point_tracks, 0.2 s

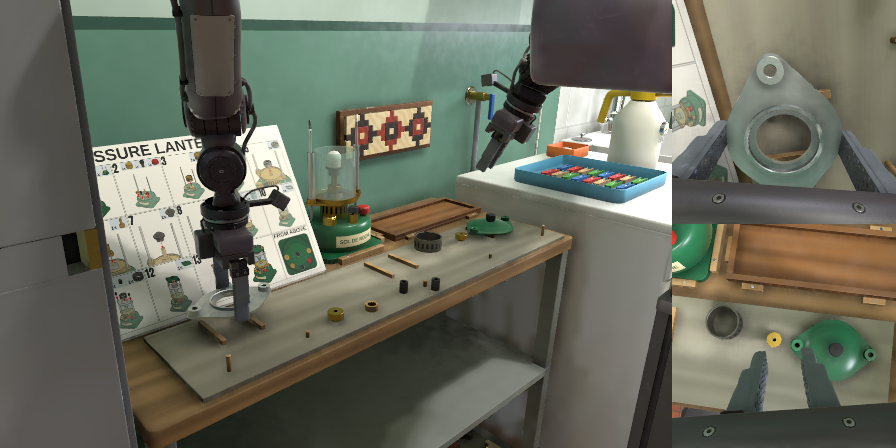R 312 -126 1117, -35 76 55, 61 -26 75, 29. L -160 113 828, 0 94 33, 44 30 -84, 95. Base. Camera 433, 0 -94 -33
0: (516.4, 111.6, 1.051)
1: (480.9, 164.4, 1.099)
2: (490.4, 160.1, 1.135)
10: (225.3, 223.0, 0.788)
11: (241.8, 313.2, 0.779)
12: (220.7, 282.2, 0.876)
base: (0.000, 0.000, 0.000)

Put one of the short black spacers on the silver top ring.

0: (511.8, 126.8, 1.016)
1: (473.7, 179.5, 1.065)
2: (484.1, 174.7, 1.101)
10: (241.0, 196.2, 0.805)
11: (256.9, 283.5, 0.798)
12: (235.3, 257.4, 0.891)
